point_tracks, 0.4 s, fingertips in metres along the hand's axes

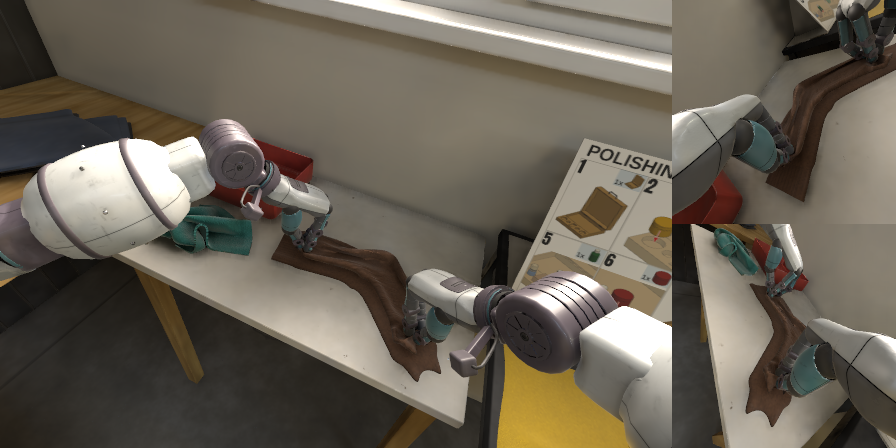R 136 180 549, -12 71 69, -35 -68 64, 0, tips 20 46 154, 29 62 155, 5 59 154. L -63 37 669, -8 72 69, -90 25 -36, 0, tips 18 -52 152, 31 -59 154, 6 -61 153. Base. Camera 514, 11 -73 -68
0: (438.8, 288.0, 0.465)
1: (417.7, 333.2, 0.542)
2: (411.7, 322.8, 0.555)
3 thumb: (0.020, 0.046, 0.154)
4 index: (0.029, 0.062, 0.155)
5 middle: (0.005, 0.059, 0.154)
10: (305.5, 196.1, 0.586)
11: (300.2, 242.3, 0.665)
12: (309.1, 239.6, 0.672)
13 thumb: (0.018, -0.052, 0.152)
14 index: (0.031, -0.059, 0.154)
15 middle: (0.006, -0.061, 0.153)
base: (0.000, 0.000, 0.000)

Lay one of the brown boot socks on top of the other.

0: (440.2, 290.6, 0.463)
1: (424.3, 345.2, 0.529)
2: (407.7, 316.3, 0.564)
3 thumb: (0.021, 0.026, 0.153)
4 index: (0.030, 0.087, 0.155)
5 middle: (0.006, 0.087, 0.156)
10: (303.2, 196.3, 0.585)
11: (290.3, 244.8, 0.658)
12: (314.7, 237.7, 0.678)
13 thumb: (0.021, -0.027, 0.153)
14 index: (0.031, -0.087, 0.155)
15 middle: (0.005, -0.088, 0.155)
